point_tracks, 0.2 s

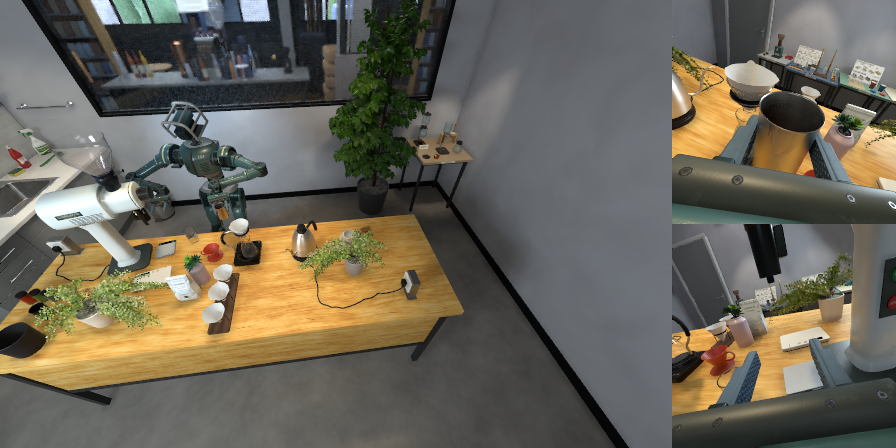R -1151 -84 1602, 28 73 -62, -96 19 -20, 60. L -679 -76 1467, 40 80 -45, -91 30 -29, 57. Base. Camera 1274, 0 -71 -70
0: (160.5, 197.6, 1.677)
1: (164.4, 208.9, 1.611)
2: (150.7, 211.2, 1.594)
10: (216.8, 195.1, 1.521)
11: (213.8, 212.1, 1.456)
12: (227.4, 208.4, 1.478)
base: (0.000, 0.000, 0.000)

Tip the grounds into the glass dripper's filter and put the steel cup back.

0: (160.5, 197.7, 1.677)
1: (164.4, 208.9, 1.611)
2: (150.7, 211.2, 1.594)
10: (216.0, 195.1, 1.515)
11: (214.1, 211.8, 1.452)
12: (226.0, 208.5, 1.472)
